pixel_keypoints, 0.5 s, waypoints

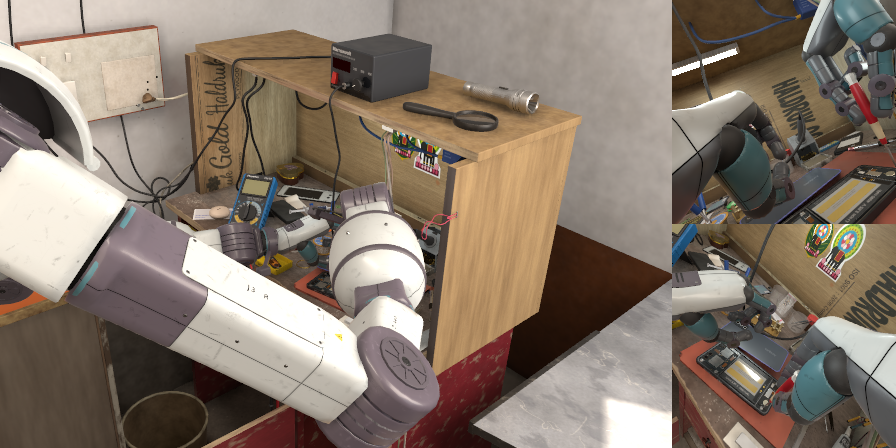R 63 101 1373, -7 84 53, 39 -47 80, 0, tips 22 44 153, 24 70 155, 9 56 79. L 24 68 1494, 71 49 50, -59 81 5, 0, tips 24 -45 133, 27 -72 136, 9 -54 92. Base. Camera 1592, 3 -88 -47

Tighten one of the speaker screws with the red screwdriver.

R530501499524575503533573495t502513496i502487495m500500500 L471506500507550500512539500t500500500i500500500m500500499 B500500500
